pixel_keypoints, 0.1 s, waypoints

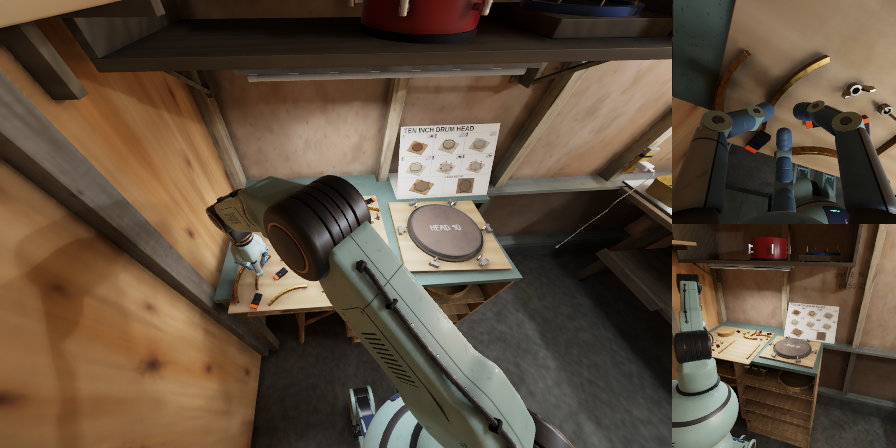R -252 138 724, 1 65 76, 100 -2 0, 24, tips 0 -20 147, 17 10 147, -18 10 147. Base. Head -5 50. Camera 707, 0 -64 -77

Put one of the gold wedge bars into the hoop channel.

R407532499411563499427563499t500500500i500500500m500500500 B500500500 E500500
